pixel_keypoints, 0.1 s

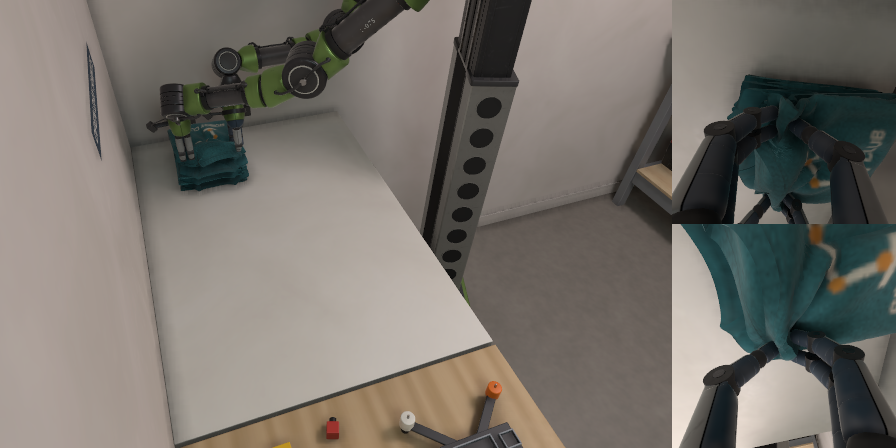R -287 -233 1540, -5 66 75, -26 -73 63, 9, tips 0 -13 144, 12 15 147, -12 12 146. L -427 -202 1502, -5 66 75, -33 -72 61, 10, tips 0 14 145, 12 -14 146, -12 -14 146. Base. Camera 1791, 2 -72 -69

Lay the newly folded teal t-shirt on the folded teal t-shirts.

R397332498403389495401374502t500490501i500506500m500509500 L343344498349387502352403495t500510501i500493500m500492501 B500500500
